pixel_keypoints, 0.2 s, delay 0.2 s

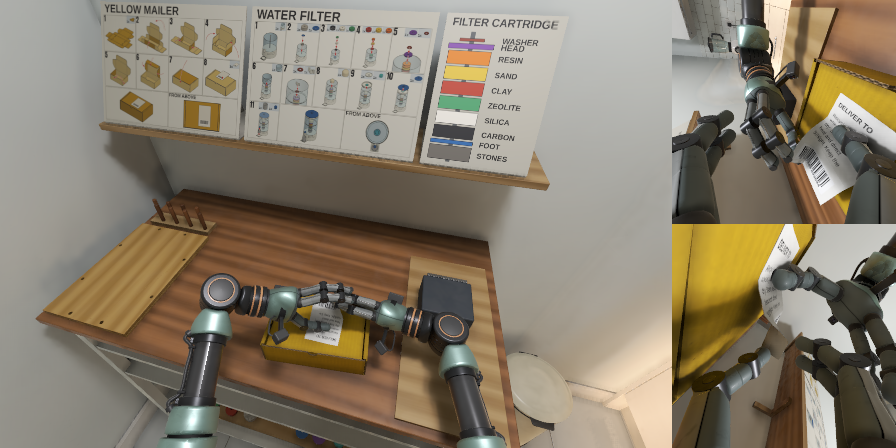R 12 167 682, -91 -24 34, -30 -20 -93, 27, tips 0 -24 146, 12 20 147, -12 20 147. L -3 187 637, 92 22 32, -38 72 59, 109, tips 0 64 145, 12 -63 147, -12 -63 147. Base. Head 0 41. Camera 1563, 0 -75 -66

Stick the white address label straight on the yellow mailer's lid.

R555634503507606498502607507t500500500i500501500m500500500 L443620505486656510510602498t500512497i500500500m500500500 B500500500
